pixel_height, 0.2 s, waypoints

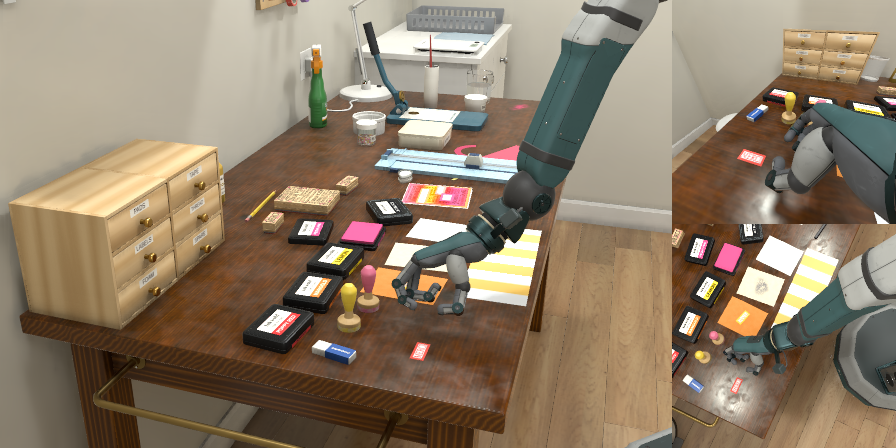R 126 573 973, -23 78 -58, -93 0 38, 17, tips 17 24 106, 17 69 108, 6 43 74. Camera 606, 0 40 92, 100 1 0

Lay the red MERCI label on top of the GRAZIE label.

R424336019499499500499t500500500i500500500m500500500
